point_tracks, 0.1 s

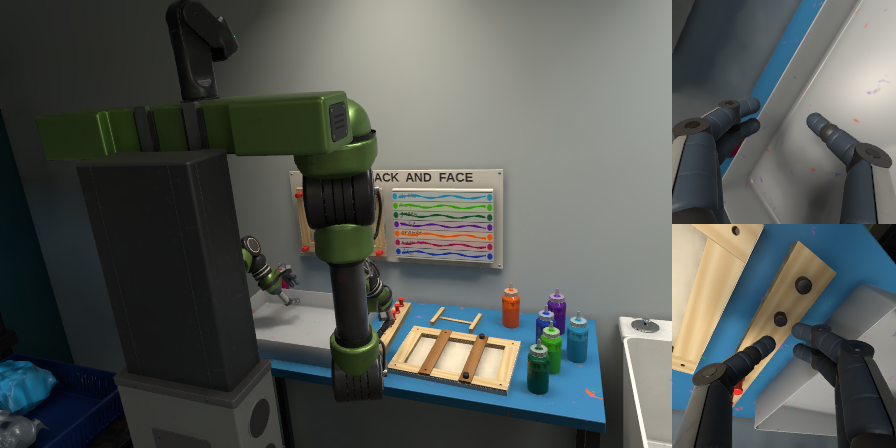R 104 306 1430, -4 89 45, -97 8 -24, 17, tips 0 -18 145, 12 17 147, -12 16 147. L -137 224 1706, 58 39 71, 19 79 -59, 46, tips 0 32 145, 12 -31 147, -12 -31 147. Base. Camera 805, -10 -95 -30
0: (375.4, 297.4, 1.376)
1: (378.6, 332.3, 1.434)
2: (365.9, 334.0, 1.425)
3: (0.000, -0.018, 0.145)
4: (0.012, 0.017, 0.147)
5: (-0.012, 0.016, 0.147)
10: (269.4, 279.1, 1.620)
11: (295.2, 299.1, 1.686)
12: (292.3, 281.9, 1.725)
13: (0.000, 0.032, 0.145)
14: (0.012, -0.031, 0.147)
15: (-0.012, -0.031, 0.147)
base: (0.000, 0.000, 0.000)

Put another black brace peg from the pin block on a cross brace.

0: (375.4, 298.2, 1.376)
1: (378.6, 333.0, 1.435)
2: (365.6, 334.8, 1.426)
5: (-0.012, 0.017, 0.147)
10: (269.4, 279.2, 1.620)
11: (295.2, 299.2, 1.686)
12: (292.2, 282.0, 1.725)
14: (0.012, -0.031, 0.146)
15: (-0.012, -0.031, 0.146)
